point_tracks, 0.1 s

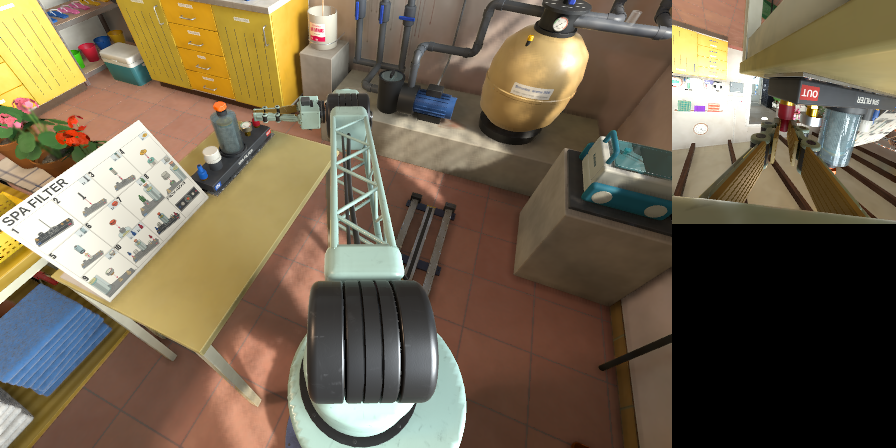R -308 -439 1289, -99 8 -9, 12 78 -62, 14. Base. Camera 1623, 0 -63 -78
0: (288.5, 112.4, 1.300)
1: (258.6, 111.4, 1.300)
2: (258.3, 116.2, 1.279)
base: (0.000, 0.000, 0.000)

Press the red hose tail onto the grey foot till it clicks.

0: (288.9, 115.0, 1.310)
1: (259.3, 114.7, 1.310)
2: (259.0, 118.7, 1.292)
